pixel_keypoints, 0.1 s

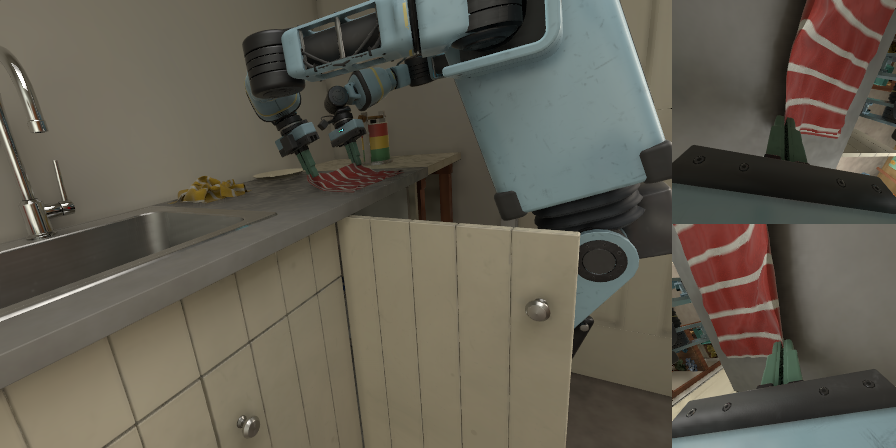R 65 -195 1110, 31 95 -2, -72 25 64, 2. L -63 -137 944, 42 89 15, 73 -24 -64, 2. Base. Camera 1064, -12 -96 -26

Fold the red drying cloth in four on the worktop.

R504357510516409515514411509 L452364511473425517469427511 B500500500
